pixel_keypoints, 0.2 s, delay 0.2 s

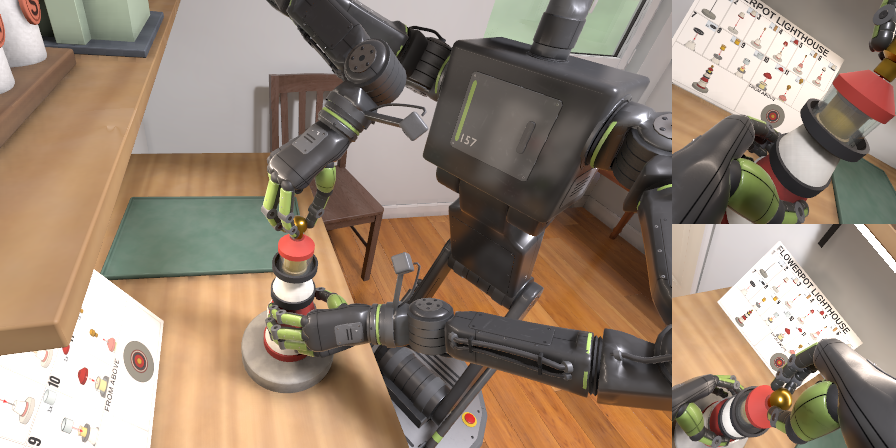R -52 -1 541, -13 79 59, -81 26 -53, 17, tips 15 29 124, 24 60 125, 6 63 126, -10 40 58, -21 40 52. L -69 129 638, -63 -19 75, 76 -31 56, 61, tips 16 -10 124, 21 -84 125, 4 -88 125, -13 -94 122, -28 -85 109. Base. Camera 625, 12 -80 -59

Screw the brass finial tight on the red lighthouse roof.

R470381495470500477455494517t503529488i497485494m500484493r499502498l500501499 L504657500474602493441627507t502467494i499518498m500511499r500505500l501504500 B500500500
